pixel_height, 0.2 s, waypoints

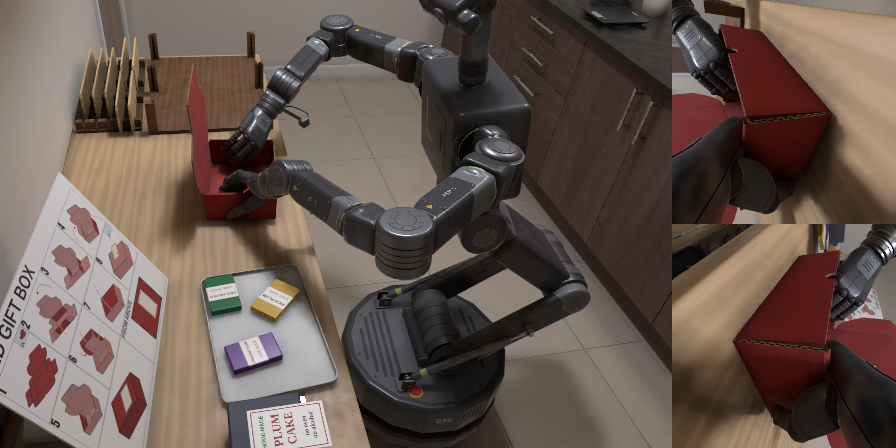R -199 831 1255, -71 70 -6, 9 0 -100, 10, tips 13 34 123, 21 59 123, 5 60 123, -12 59 121, -28 64 109. L -173 834 1038, -66 73 -14, 13 -7 -99, 6, tips 13 -39 123, 20 -60 123, 4 -58 126, -13 -58 121, -28 -61 109. Base. Camera 853, 5 63 77, 100 -7 0

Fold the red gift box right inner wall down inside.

R232157022498498501490t504516495i500498499m500499500r500500500l500498500 L231214012500500499494t502487495i500499501m500503499r501502499l500500500 B500500500
